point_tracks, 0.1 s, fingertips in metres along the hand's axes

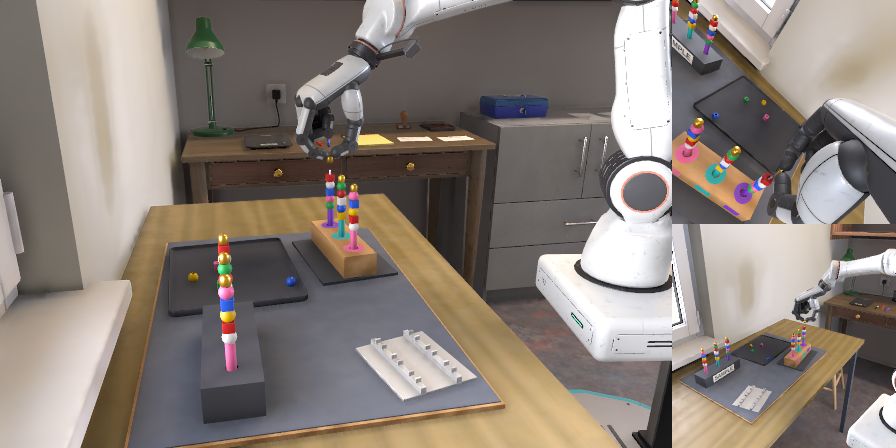R -14 -122 1082, 0 94 34, -92 13 -37, 0, tips 25 52 155, 26 79 157, 9 62 94, -14 59 83, -31 58 76. Base. Camera 427, 0 -94 -33
0: (327.3, 94.4, 1.042)
1: (332.5, 158.3, 1.086)
2: (322.7, 159.3, 1.079)
3 thumb: (0.025, 0.052, 0.155)
4 index: (0.026, 0.079, 0.157)
5 middle: (0.009, 0.062, 0.094)
6 ring: (-0.014, 0.059, 0.083)
7 little: (-0.031, 0.058, 0.076)
base: (0.000, 0.000, 0.000)

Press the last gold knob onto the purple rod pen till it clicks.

0: (327.4, 96.0, 1.042)
1: (332.6, 159.9, 1.086)
2: (322.8, 160.8, 1.079)
3 thumb: (0.025, 0.055, 0.153)
4 index: (0.027, 0.076, 0.156)
6 ring: (-0.014, 0.060, 0.083)
7 little: (-0.030, 0.058, 0.075)
